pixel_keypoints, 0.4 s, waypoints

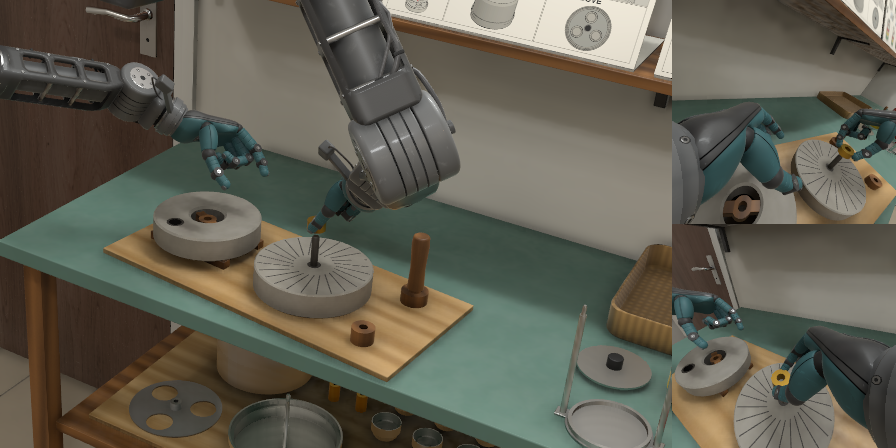R -26 -6 1737, -60 60 53, 34 -41 84, 13, tips 15 27 124, 15 65 125, 6 45 63, -10 42 56. L -150 -79 1822, 49 86 -17, -70 27 -66, 45, tips 15 -5 125, 15 -88 126, 6 -44 74, -10 -40 66. Base. Camera 927, 8 -88 -46

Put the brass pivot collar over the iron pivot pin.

R529441506479513509483505502t501510497i501490497m500500500r500500501 L373334500393432501421420499t500500500i500500500m500500500r500500500 B500500500
